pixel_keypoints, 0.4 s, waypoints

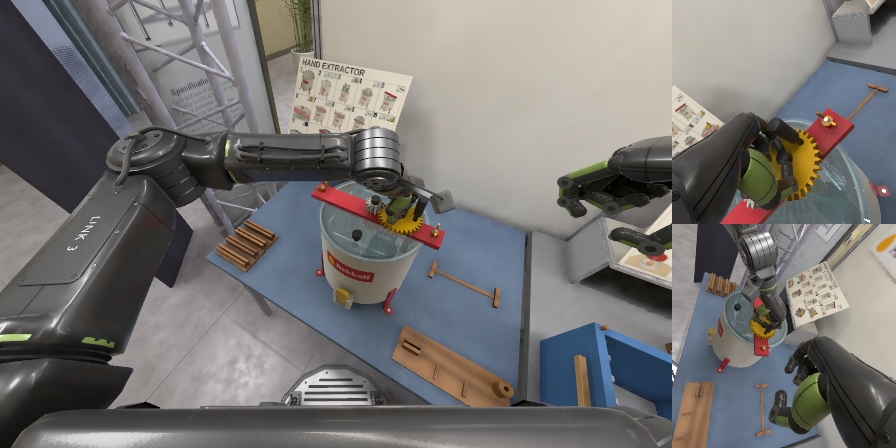R 302 5 266, 0 64 77, -49 -67 56, 14, tips 17 26 106, 17 68 108, 6 43 74, -10 40 66, -22 39 59. L 142 -20 498, 2 62 79, -71 56 -43, 6, tips 19 -31 107, 18 -61 108, 6 -45 63, -10 -43 56, -22 -42 51. Base. Camera 1399, 0 -64 -77

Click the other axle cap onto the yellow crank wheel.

R872359507771520500734488509t500500500i500500500m500501500r500500500l501500499 L577421502560489503566482498t501479487i505521487m500500500r500500501l500501500 B500500500
